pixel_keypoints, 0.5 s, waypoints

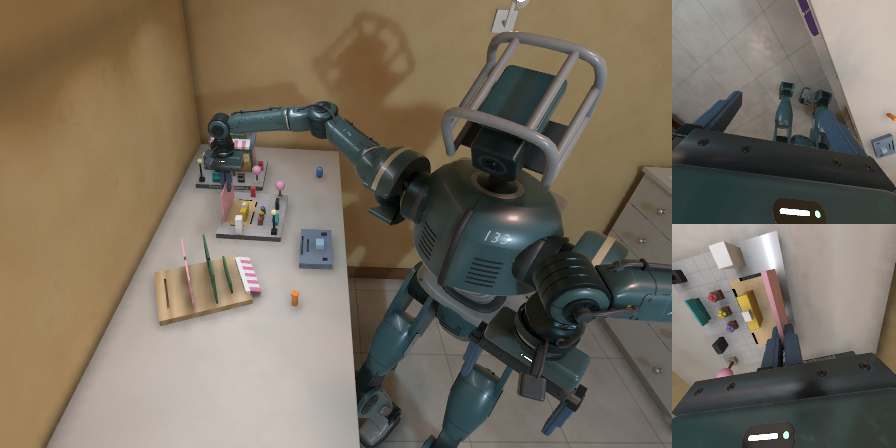R -348 -117 1321, -7 79 61, -100 -6 -4, 4. L 236 234 573, -8 79 60, -73 -46 51, 110. Base. Camera 1624, 7 -79 -60

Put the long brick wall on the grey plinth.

R387395501393445501388445502 L701670500 B500500500
